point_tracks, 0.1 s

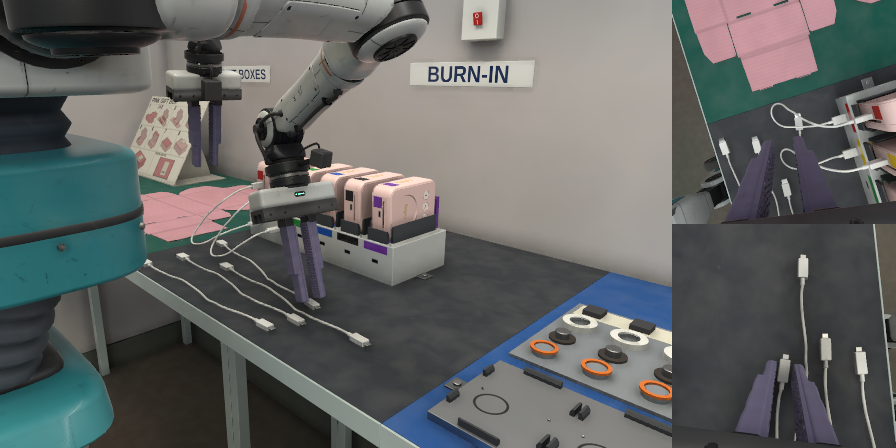R -40 106 811, 18 98 1, -83 16 -54, 19. L -256 -127 1024, -10 91 41, 83 -16 54, 23. Base. Camera 349, 0 -96 -28
0: (295.2, 215.0, 0.810)
1: (319.5, 288.3, 0.822)
2: (298.1, 294.0, 0.801)
10: (203.6, 96.3, 0.975)
11: (214.5, 157.1, 1.035)
12: (193.4, 159.0, 1.012)
base: (0.000, 0.000, 0.000)

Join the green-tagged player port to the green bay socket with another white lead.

0: (295.2, 218.7, 0.811)
1: (319.6, 291.9, 0.823)
2: (298.2, 297.6, 0.802)
10: (203.6, 96.2, 0.974)
11: (214.5, 157.0, 1.035)
12: (193.4, 158.9, 1.012)
